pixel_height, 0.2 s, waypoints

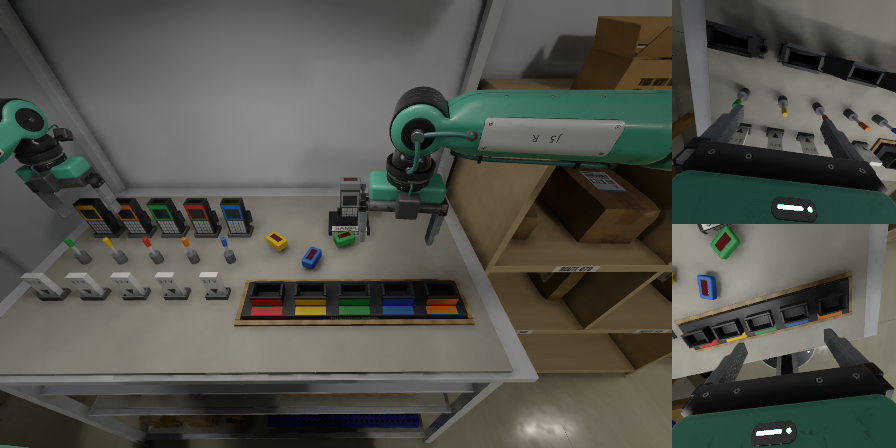R 109 349 350, 0 100 0, 100 0 -7, 110. L -573 401 488, 6 100 0, 100 -6 5, 110. Base. Camera 568, 0 68 74, 100 0 0

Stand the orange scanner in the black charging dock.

R395234220500500500500 L092202177500503504500 B500500500
